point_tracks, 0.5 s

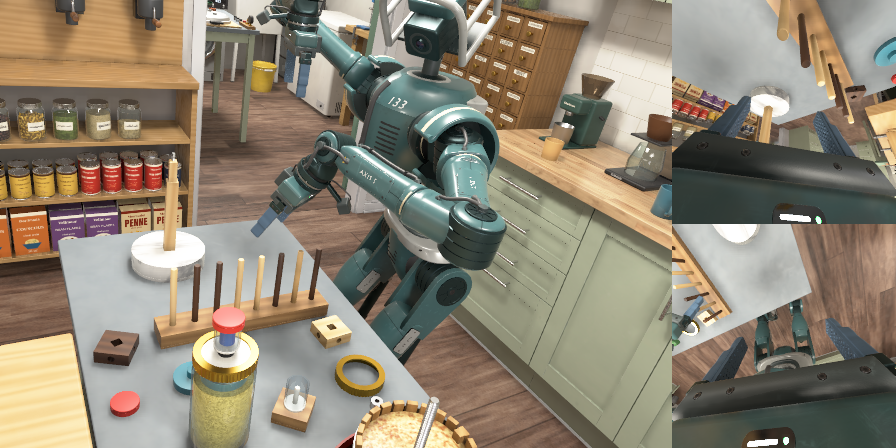R -94 -318 1241, -16 87 46, -29 -49 82, 110. L -129 -4 1080, -62 63 48, -38 29 -88, 88. Base. Camera 1518, 16 -87 -46
0: (300.7, 28.4, 1.186)
1: (300.5, 91.4, 1.188)
2: (287.4, 75.6, 1.295)
10: (305.5, 180.9, 1.022)
11: (255.8, 229.5, 1.032)
12: (282.3, 213.5, 1.127)
base: (0.000, 0.000, 0.000)

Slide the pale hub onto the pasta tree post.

0: (300.8, 28.5, 1.186)
1: (300.5, 91.4, 1.188)
2: (287.5, 75.6, 1.295)
10: (338.0, 216.1, 0.977)
11: (291.6, 267.1, 1.011)
12: (330.2, 251.3, 1.088)
